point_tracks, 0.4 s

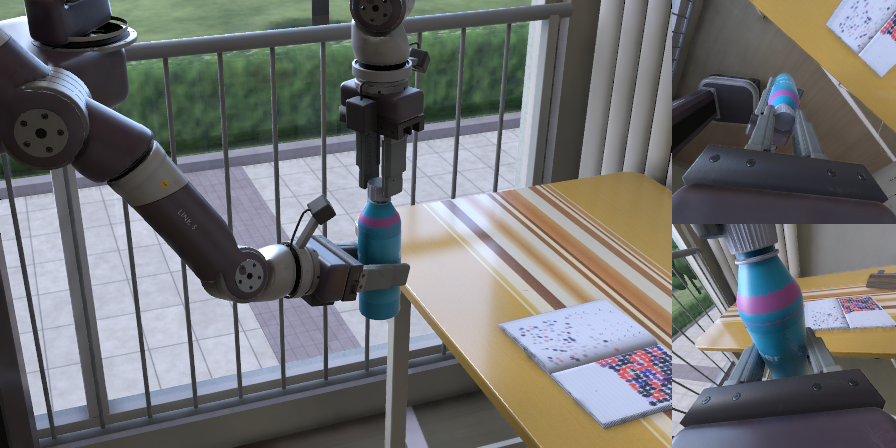R 63 52 1200, 81 -2 59, 55 38 -74, 54. L 55 -53 1142, 1 89 46, 71 31 -63, 28. Camera 720, 0 -89 -45
0: (306.8, 267.8, 1.130)
1: (366.7, 251.5, 1.228)
2: (400.2, 275.2, 1.173)
10: (380.8, 87.2, 1.087)
11: (394.1, 185.5, 1.127)
12: (365.3, 174.6, 1.157)

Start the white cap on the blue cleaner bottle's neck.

0: (307.1, 267.5, 1.130)
1: (368.4, 252.5, 1.225)
2: (398.5, 273.2, 1.176)
10: (381.2, 87.3, 1.087)
11: (403.4, 189.3, 1.117)
12: (356.8, 171.2, 1.166)
